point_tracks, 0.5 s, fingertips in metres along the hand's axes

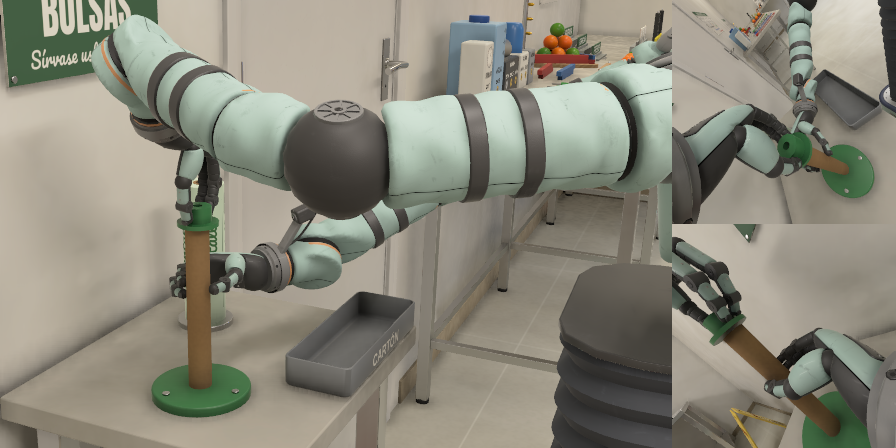R -162 73 1055, -20 28 -94, -98 -8 19, 25, tips 13 19 105, 18 56 105, 4 56 105. L -159 -15 1023, -3 96 28, -30 26 -92, 27, tips 11 -19 104, 18 -58 105, 4 -59 104. Base. Camera 519, 2 -96 -29
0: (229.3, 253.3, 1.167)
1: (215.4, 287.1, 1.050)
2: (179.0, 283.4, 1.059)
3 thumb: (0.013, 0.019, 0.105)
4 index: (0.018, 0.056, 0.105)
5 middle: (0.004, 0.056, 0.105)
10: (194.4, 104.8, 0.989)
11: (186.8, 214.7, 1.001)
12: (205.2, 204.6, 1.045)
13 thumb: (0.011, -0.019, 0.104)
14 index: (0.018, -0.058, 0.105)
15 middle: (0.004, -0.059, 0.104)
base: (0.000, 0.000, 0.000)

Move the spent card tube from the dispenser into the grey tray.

0: (229.6, 253.6, 1.168)
1: (208.5, 286.5, 1.053)
2: (186.6, 284.3, 1.058)
3 thumb: (0.014, 0.034, 0.102)
4 index: (0.018, 0.047, 0.103)
5 middle: (0.004, 0.052, 0.104)
10: (194.6, 104.9, 0.991)
11: (205.4, 212.1, 1.015)
12: (189.1, 206.4, 1.036)
13 thumb: (0.015, -0.031, 0.102)
14 index: (0.018, -0.050, 0.104)
15 middle: (0.004, -0.056, 0.104)
